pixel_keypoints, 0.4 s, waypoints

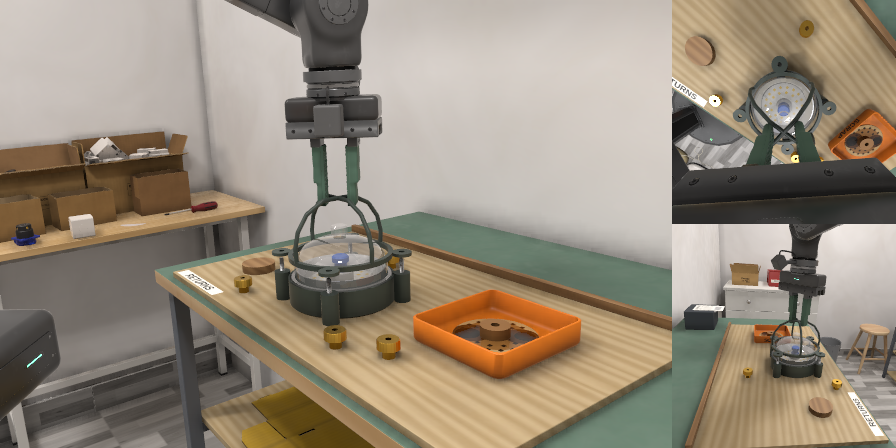R 2 -36 768, 5 97 24, 98 0 -19, 26. Camera 298, -5 -97 -24

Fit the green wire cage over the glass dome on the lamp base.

R497333505494477503509476509
